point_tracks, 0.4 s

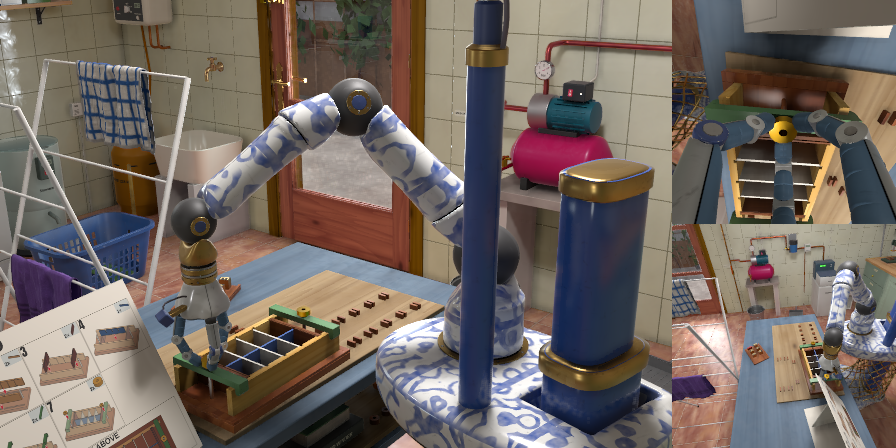R -220 231 1401, 4 94 33, -46 -28 84, 20, tips 0 -18 145, 15 9 145, -16 8 145. Base. Camera 785, -2 -94 -33
0: (200.6, 293.7, 1.361)
1: (210.9, 362.5, 1.384)
2: (203.3, 352.7, 1.418)
3: (0.000, -0.018, 0.145)
4: (0.015, 0.009, 0.145)
5: (-0.016, 0.008, 0.145)
base: (0.000, 0.000, 0.000)

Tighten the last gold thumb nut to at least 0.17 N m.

0: (201.3, 293.0, 1.362)
1: (207.8, 360.5, 1.389)
2: (207.3, 353.5, 1.413)
3: (0.000, -0.006, 0.139)
4: (-0.002, 0.001, 0.136)
5: (0.000, -0.001, 0.136)
